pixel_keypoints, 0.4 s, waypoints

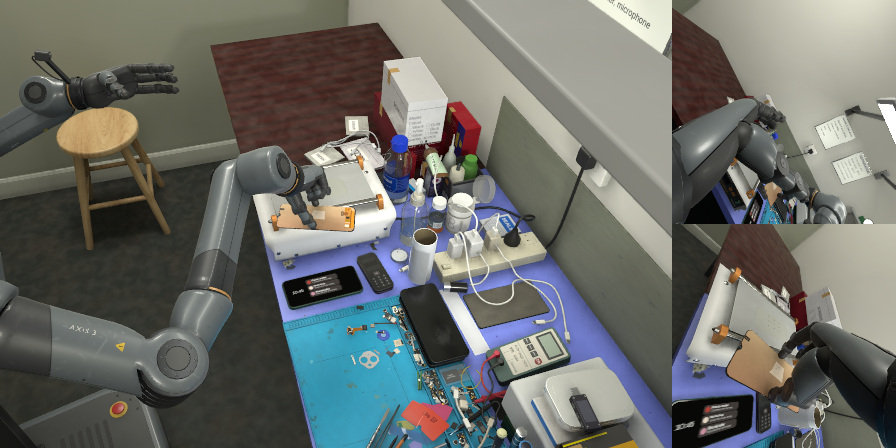R -42 -27 1146, 34 70 63, 23 -71 66, 31, tips 15 14 124, 26 77 125, 6 45 63, -13 42 57. L -369 -274 1118, 84 25 -47, -53 51 -68, 96, tips 17 13 122, 29 -106 124, 6 -107 125, -18 -107 121. Camera 955, 0 -70 -71

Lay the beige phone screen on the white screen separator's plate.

R454382552476453561475435551t502517497i498483496m500500500r500500500 L272278500
